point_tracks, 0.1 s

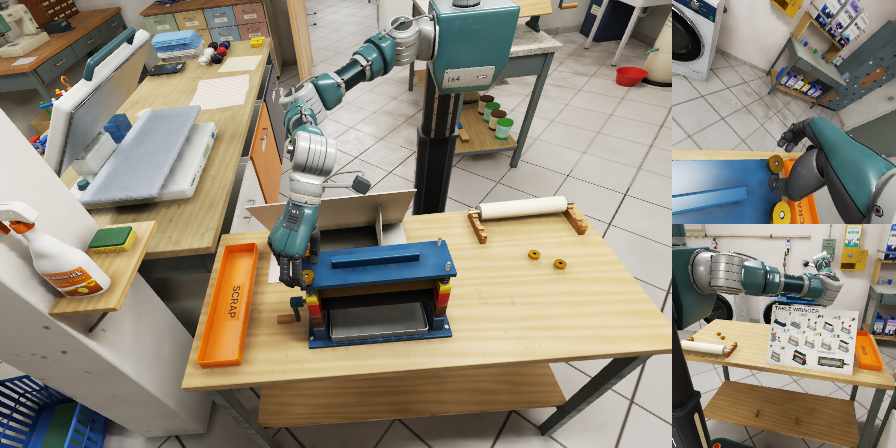R -58 89 669, 9 72 69, -46 64 -62, 43, tips 15 17 124, 24 76 126, 7 76 126, -10 40 66, -21 39 60. Base. Camera 1630, -10 -70 -71
0: (294.8, 224.7, 0.586)
1: (313.2, 257.6, 0.689)
2: (296.5, 281.3, 0.650)
3: (0.015, 0.017, 0.124)
4: (0.024, 0.076, 0.126)
5: (0.007, 0.076, 0.126)
6: (-0.010, 0.040, 0.066)
7: (-0.021, 0.039, 0.060)
base: (0.000, 0.000, 0.000)

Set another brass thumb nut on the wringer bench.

0: (296.2, 231.8, 0.600)
1: (314.0, 263.0, 0.702)
2: (297.7, 286.5, 0.663)
6: (-0.010, 0.041, 0.065)
base: (0.000, 0.000, 0.001)
